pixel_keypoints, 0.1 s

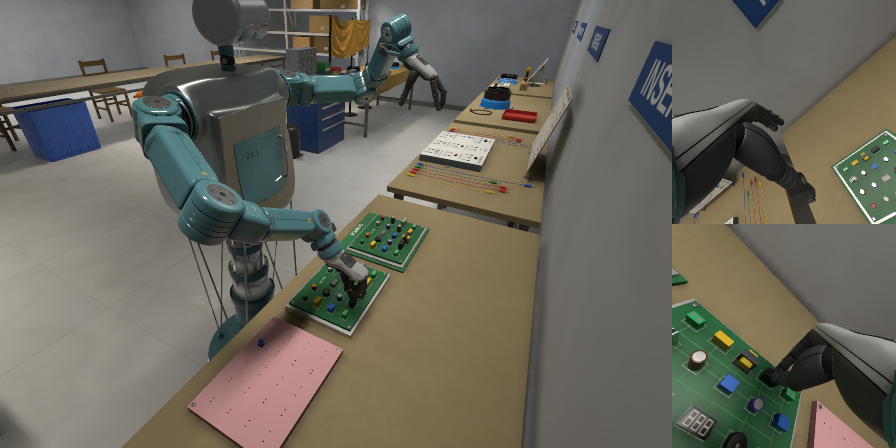R 48 190 896, 2 86 52, 87 24 -43, 0, tips 15 40 125, 17 51 125, 6 43 71. L 258 -368 1031, -1 85 53, -88 -26 40, 96, tips 15 12 123, 21 -106 124, 4 -106 125. Base. Camera 682, 1 -85 -53

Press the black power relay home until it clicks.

R516556507t501503499i501497499m500500501 L588256500564317500601323500 B500500500
